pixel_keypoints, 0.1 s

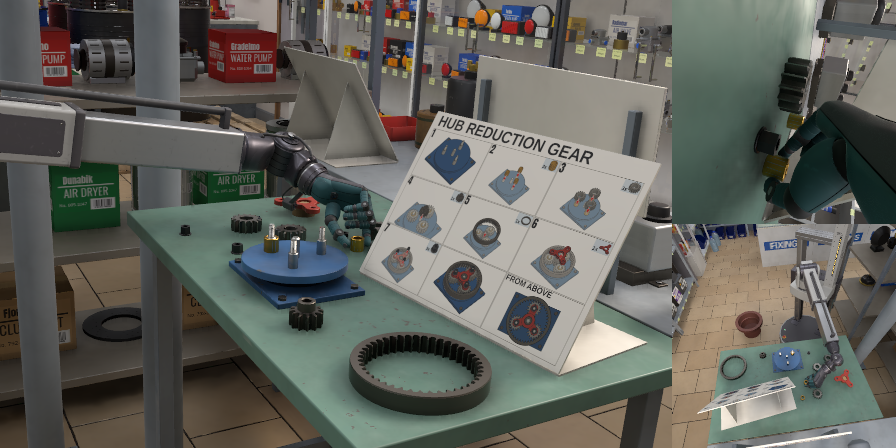R 37 30 1465, 16 78 -60, 97 -3 23, 9, tips 15 28 122, 15 68 123, 6 36 87, -8 31 78, -18 32 70. Base. Camera 480, 5 -95 -30

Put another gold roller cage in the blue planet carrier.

R508448500513523500526522500t499504500i500497500m500500500r500500499l500500500 B500500500
